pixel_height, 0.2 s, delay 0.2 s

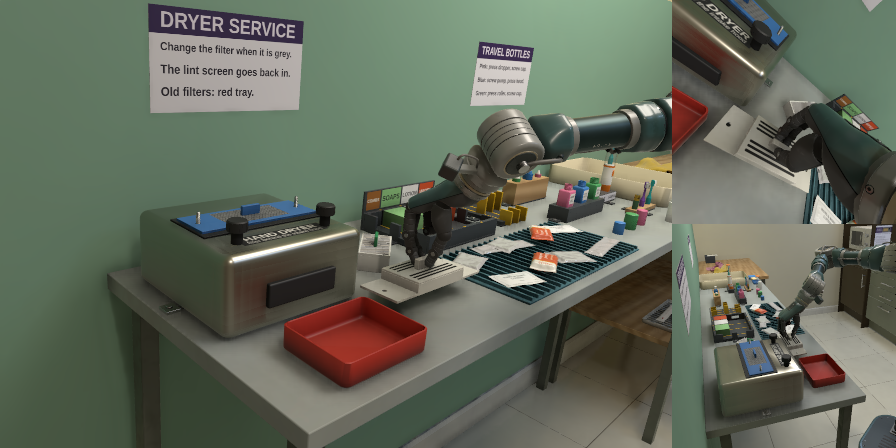R 160 301 822, 0 100 1, -68 0 74, 5, tips 15 36 124, 24 56 125, 6 56 125, -10 43 56, -22 42 51. Base. Camera 372, 2 30 95, 100 -8 0

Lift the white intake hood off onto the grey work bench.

R420277036500500501495t502517494i498492497m500493497r500500500l500500500 B500500500
